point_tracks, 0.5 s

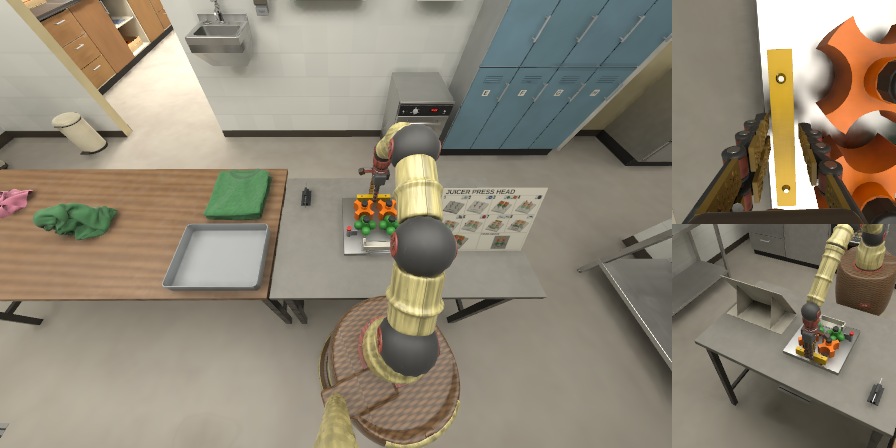R 192 -142 1136, -1 55 84, 2 84 -55, 32. Base. Camera 1739, 0 -55 -84
0: (376.8, 178.0, 1.035)
1: (372.4, 191.1, 1.150)
2: (373.5, 198.9, 1.122)
base: (0.000, 0.000, 0.000)

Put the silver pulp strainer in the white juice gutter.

0: (375.9, 161.5, 0.956)
1: (369.9, 177.4, 1.070)
2: (373.7, 185.2, 1.043)
